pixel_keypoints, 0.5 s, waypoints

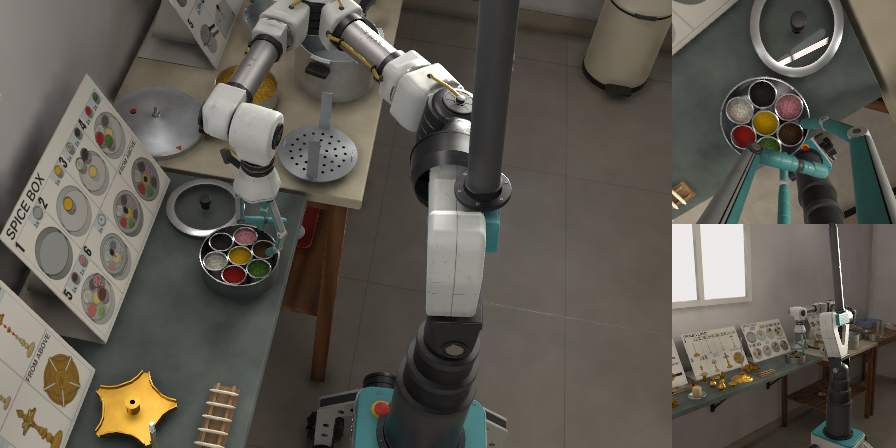R -154 30 1817, -8 65 76, 95 -17 25, 70, tips 0 53 155, 31 17 199, -31 18 200. Camera 1479, 8 -65 -76

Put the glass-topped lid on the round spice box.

R415418525371454520408483520t500500500i500500500m500499500
